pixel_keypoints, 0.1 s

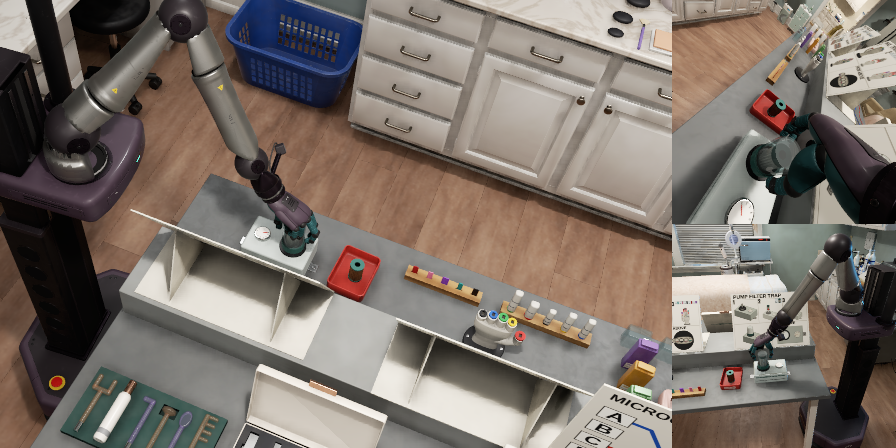R -101 17 1892, -11 60 79, 92 36 -14, 64, tips 15 7 124, 23 86 126, 6 86 125, -10 40 66, -21 39 59. Base. Camera 2514, 10 -59 -80

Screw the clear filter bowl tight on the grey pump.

R460462499442510493473506506t500500500i501500499r500500500l500500500 B500500500
